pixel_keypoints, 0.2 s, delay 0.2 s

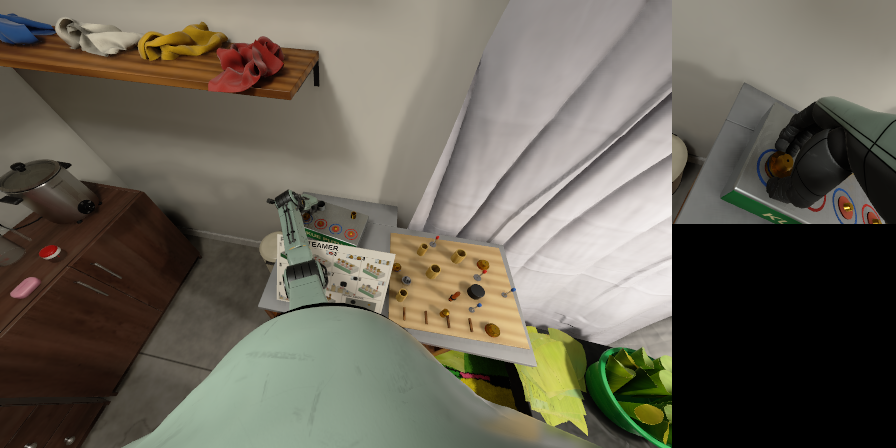R -143 -40 1082, -2 59 80, 44 -72 54, 40, tips 18 26 149, 31 84 150, 8 86 150, -13 50 68. Base. Camera 1727, 2 -60 -80

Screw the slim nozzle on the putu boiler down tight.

R467460500469496494470478505t501498500i500503500m500503499r500498511 B500500500
